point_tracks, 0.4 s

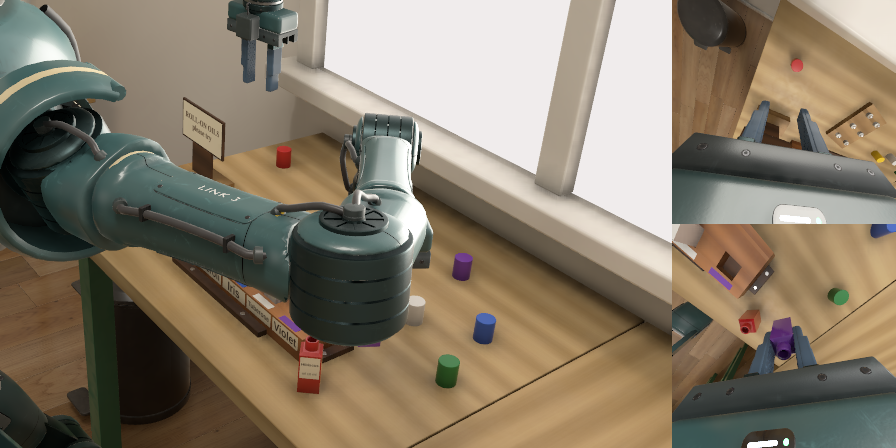R 38 101 1032, -6 87 49, 99 -1 14, 25. L -124 -237 1496, -7 87 49, 78 36 -51, 40. Base. Camera 699, 7 -87 -49
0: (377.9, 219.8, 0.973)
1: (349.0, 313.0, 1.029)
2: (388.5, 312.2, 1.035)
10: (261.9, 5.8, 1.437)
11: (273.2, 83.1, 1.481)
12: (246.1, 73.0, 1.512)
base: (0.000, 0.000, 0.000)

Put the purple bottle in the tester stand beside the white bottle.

0: (338.7, 187.0, 1.013)
1: (324.3, 275.2, 1.076)
2: (339.3, 280.4, 1.068)
10: (261.8, 5.8, 1.437)
11: (273.1, 83.1, 1.481)
12: (246.0, 73.0, 1.512)
